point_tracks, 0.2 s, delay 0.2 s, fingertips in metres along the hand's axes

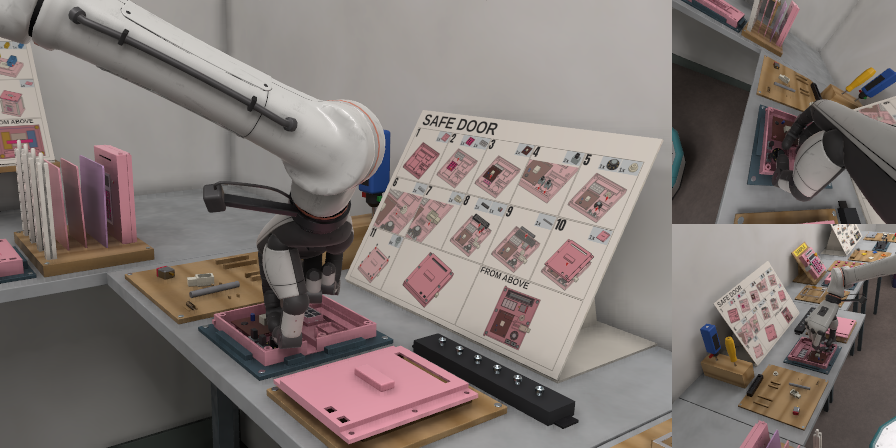R -67 142 867, -5 97 24, -23 -24 94, 2, tips 24 50 154, 26 84 157, 9 62 96, -14 59 85, -31 57 77. Base. Camera 362, 1 -97 -25
0: (283.6, 244.4, 0.838)
1: (281.7, 342.9, 0.857)
2: (278.9, 335.7, 0.877)
3 thumb: (0.024, 0.050, 0.154)
4 index: (0.026, 0.084, 0.157)
5 middle: (0.009, 0.062, 0.096)
6 ring: (-0.014, 0.059, 0.085)
7 little: (-0.031, 0.057, 0.077)
base: (0.000, 0.000, 0.000)

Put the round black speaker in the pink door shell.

0: (284.3, 239.9, 0.837)
1: (282.6, 339.0, 0.854)
2: (279.3, 331.0, 0.877)
3 thumb: (0.024, 0.047, 0.155)
7 little: (-0.030, 0.057, 0.077)
